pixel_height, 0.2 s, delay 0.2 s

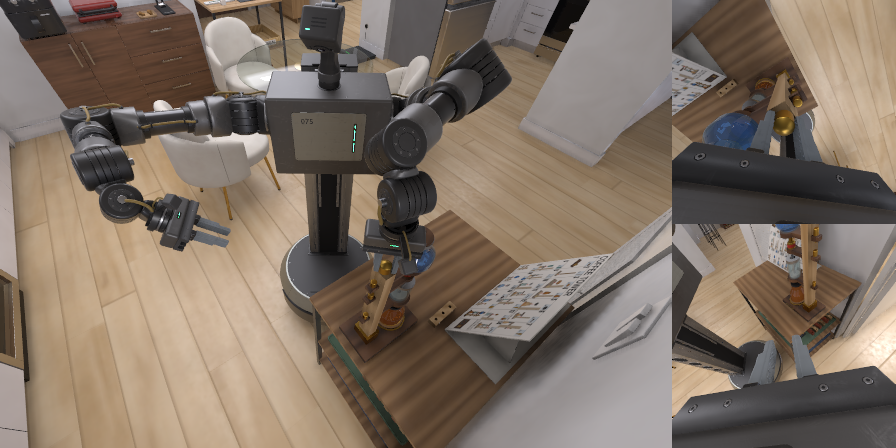R -254 575 435, 80 60 7, 9 0 -100, 24. L 118 552 345, -1 100 0, -99 -1 15, 27. Base. Camera 953, 2 77 64, 100 -2 0

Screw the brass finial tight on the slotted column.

R222236379 L385265402499595500489 B500500500
